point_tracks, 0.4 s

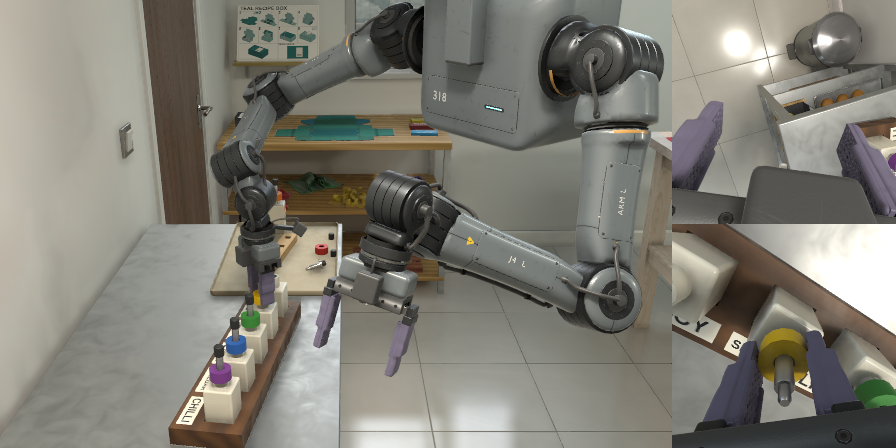R -152 145 1440, 2 93 36, 55 29 -78, 36. L 28 170 935, -26 95 16, -89 -30 33, 94. Camera 1640, -1 -93 -36
0: (257.6, 239.6, 1.397)
1: (254.7, 288.7, 1.462)
2: (267.5, 298.7, 1.418)
10: (380.0, 265.3, 0.915)
11: (318.0, 335.0, 0.954)
12: (395.2, 365.6, 0.916)

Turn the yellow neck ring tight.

0: (258.1, 239.9, 1.396)
1: (253.8, 287.7, 1.466)
2: (268.6, 300.2, 1.412)
10: (379.9, 265.3, 0.915)
11: (317.9, 335.0, 0.954)
12: (395.1, 365.7, 0.916)
